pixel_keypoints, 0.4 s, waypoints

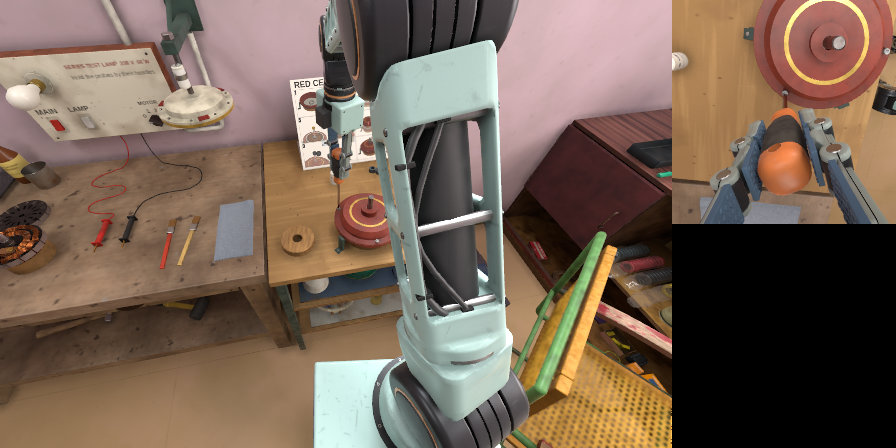R 9 -146 685, 1 63 78, 55 65 -53, 31. Base. Camera 669, 0 -62 -78

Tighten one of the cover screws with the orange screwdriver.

R502349502497413484506414520 B500500500
